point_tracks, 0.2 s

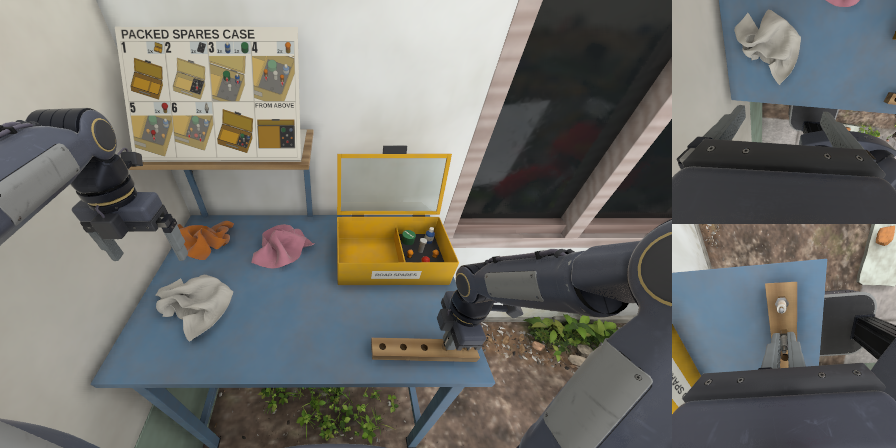R 264 271 657, 1 75 66, 1 66 -75, 9. L -344 53 520, 0 75 66, 100 -1 1, 110. Base. Head 0 41. Camera 697, 0 -75 -66
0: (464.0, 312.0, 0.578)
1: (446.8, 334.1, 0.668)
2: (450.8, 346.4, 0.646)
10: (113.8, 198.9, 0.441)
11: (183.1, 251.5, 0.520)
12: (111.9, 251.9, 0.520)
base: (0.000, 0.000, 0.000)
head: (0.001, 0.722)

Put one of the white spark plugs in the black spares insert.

0: (466.7, 308.2, 0.570)
1: (448.7, 331.6, 0.660)
2: (452.4, 342.8, 0.640)
10: (113.8, 198.9, 0.441)
11: (183.1, 251.6, 0.520)
12: (111.9, 251.9, 0.519)
